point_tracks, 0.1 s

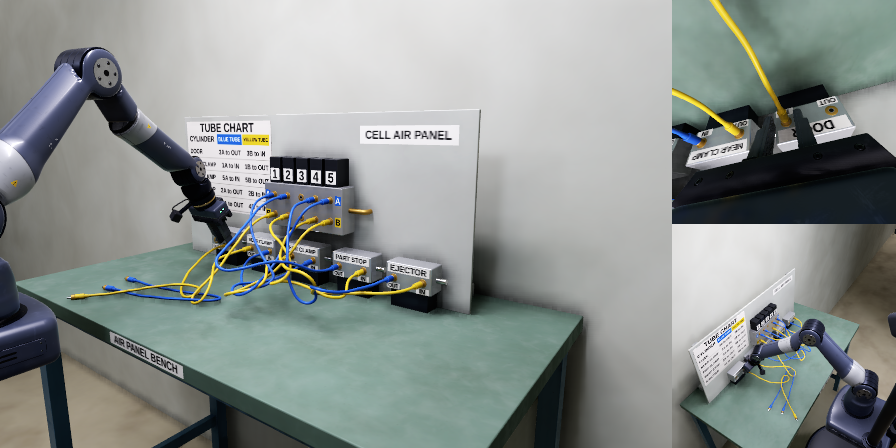R -309 42 1361, 29 79 54, -80 -11 59, 29. Base. Camera 390, -1 -98 -20
0: (204.9, 203.2, 1.297)
1: (229.5, 239.4, 1.347)
2: (217.9, 237.1, 1.376)
base: (0.000, 0.000, 0.000)

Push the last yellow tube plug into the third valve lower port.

0: (200.8, 195.7, 1.284)
1: (225.8, 232.6, 1.334)
2: (214.2, 230.5, 1.363)
